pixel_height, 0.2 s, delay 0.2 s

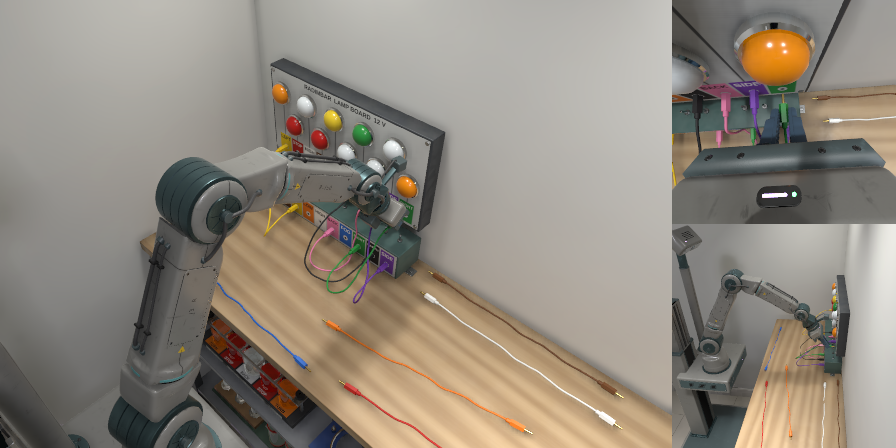R 134 795 874, 39 82 42, 73 0 -68, 12. Base. Camera 960, 1 68 74, 100 -1 0

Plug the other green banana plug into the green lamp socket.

R396218165500500500488 B500500500
